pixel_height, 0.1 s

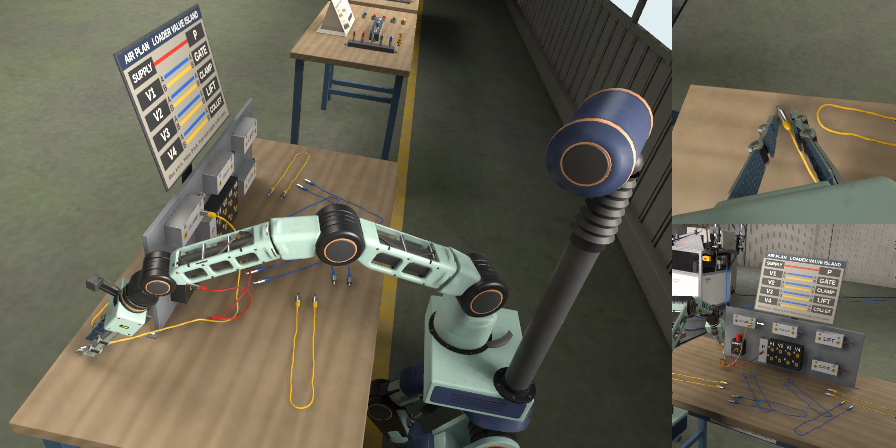R -432 923 754, -59 81 4, -16 -16 97, 25. Base. Camera 955, 6 59 81, 99 -11 0

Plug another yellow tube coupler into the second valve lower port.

R094342025500500500500 B500500500
